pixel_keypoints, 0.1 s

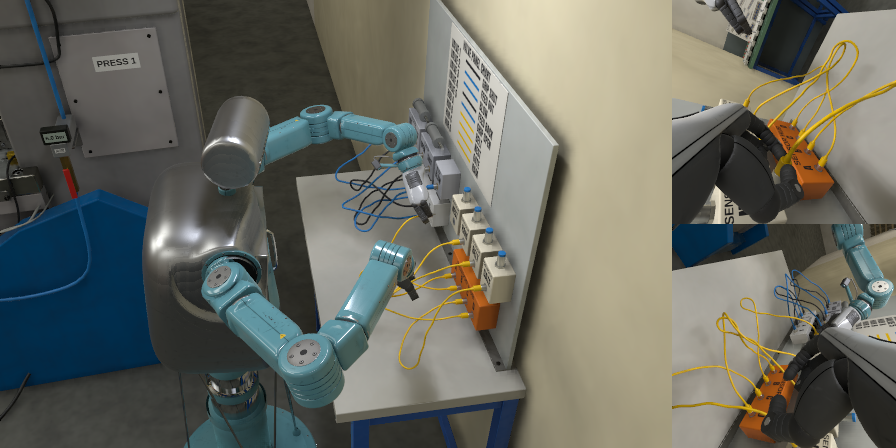R 170 141 1426, 48 65 58, -14 -60 79, 12, tips 17 28 106, 18 66 107, 6 43 74. L 236 -15 1688, 39 71 59, -10 -60 79, 1, tips 19 -35 106, 18 -58 108, 7 -45 63. Base. Camera 1245, -2 -79 -61

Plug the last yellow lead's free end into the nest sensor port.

R552543500577601500574586500t500500500i500500500m499500500 L586446502600494500600499504t501483490i504516489m500500500 B500500500
